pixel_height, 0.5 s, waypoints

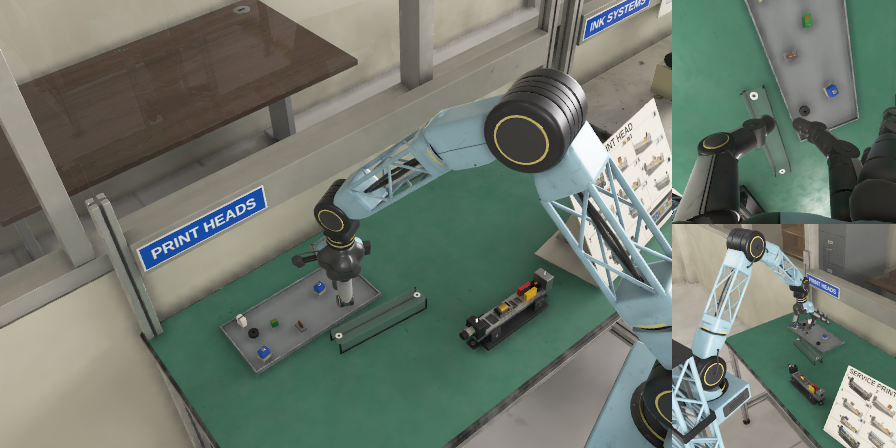R -89 1148 1015, -9 99 10, -22 -12 97, 23, tips 0 -24 176, 30 124 157, 0 22 178, -30 123 158. Base. Camera 1279, -6 68 73, 100 8 0

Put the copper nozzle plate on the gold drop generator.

R298307074496458489502t500499500i500500500m500501500r500502499 B500500500
